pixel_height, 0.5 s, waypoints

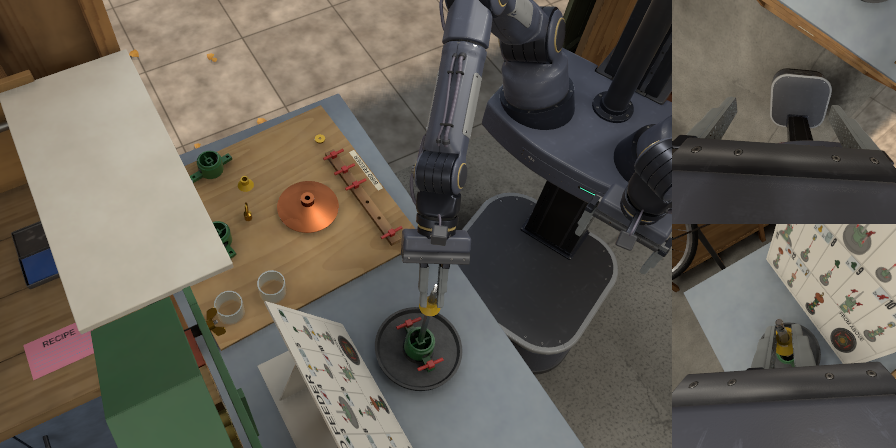R 166 1064 501, -2 75 -66, -100 -1 3, 18. L 475 1004 572, 0 100 0, -78 0 62, 110. Base. Camera 1306, 0 85 52, 100 0 0

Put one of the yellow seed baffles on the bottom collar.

R424322137500500500482 L613246301 B500500500
